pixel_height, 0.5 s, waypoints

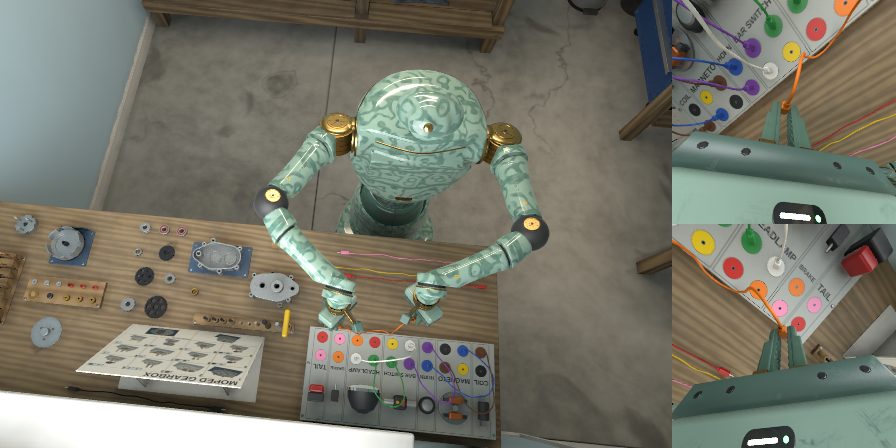R 11 1342 177, -1 96 -29, -65 -23 -72, 11. L 241 1344 195, -4 97 -25, -53 20 82, 11. Base. Camera 1477, 0 94 34, 100 -1 0

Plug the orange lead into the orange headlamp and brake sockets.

R336345150466531451489 L370330149473472554489 B500500500
